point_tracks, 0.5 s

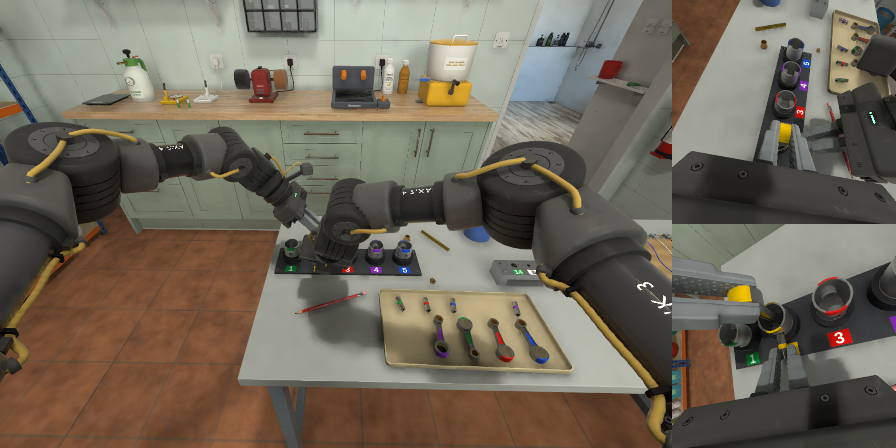R -41 92 699, -20 32 93, 97 22 14, 11. L -42 11 702, 65 61 45, -2 61 -79, 14. Base. Camera 1370, 0 -79 -61
0: (327.3, 248.7, 0.588)
1: (312.6, 258.7, 0.697)
2: (324.7, 261.3, 0.701)
10: (283.1, 195.9, 0.648)
11: (317.7, 231.6, 0.689)
12: (318.6, 223.2, 0.716)
base: (0.000, 0.000, 0.000)

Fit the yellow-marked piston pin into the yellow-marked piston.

0: (327.5, 246.0, 0.594)
1: (313.7, 256.6, 0.704)
2: (324.0, 258.7, 0.707)
10: (283.1, 195.7, 0.649)
11: (317.8, 230.7, 0.692)
12: (318.6, 223.6, 0.714)
